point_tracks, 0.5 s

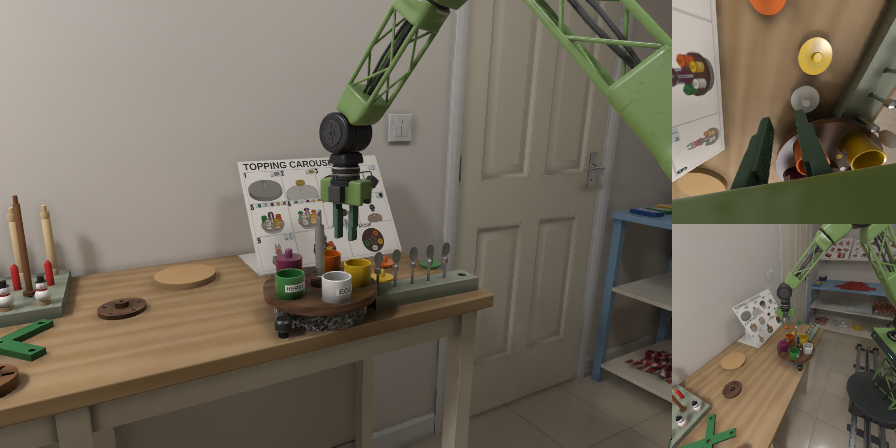R 22 36 1036, 0 97 23, 80 13 -58, 28. Base. Camera 376, 0 -97 -23
0: (344.7, 186.8, 1.009)
1: (336.1, 236.9, 1.050)
2: (353.1, 240.1, 1.022)
base: (0.000, 0.000, 0.000)

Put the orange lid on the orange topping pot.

0: (375.3, 200.0, 1.100)
1: (366.7, 245.4, 1.142)
2: (383.0, 248.6, 1.114)
